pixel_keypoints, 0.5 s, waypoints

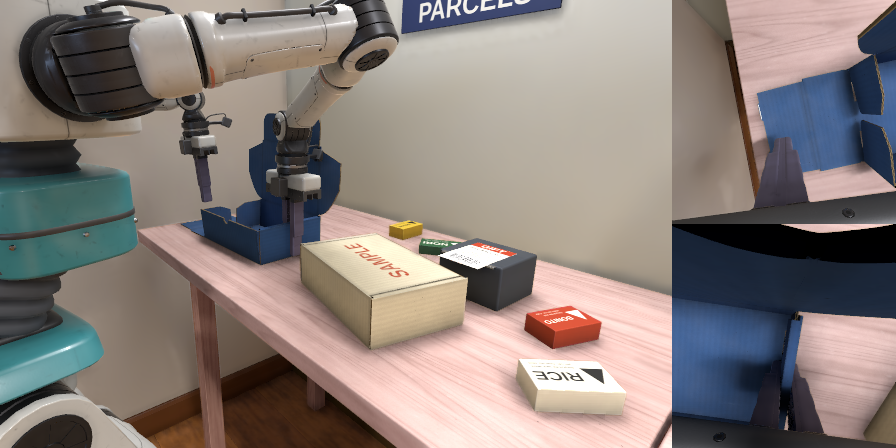R -93 53 902, -2 96 27, 69 21 -70, 9. L -354 -73 1136, 6 96 28, 64 18 -75, 0. Base. Camera 1110, 1 -96 -27

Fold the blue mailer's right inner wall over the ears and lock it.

R456455500454533497460537502 L365410540371473536366471540 B500500500
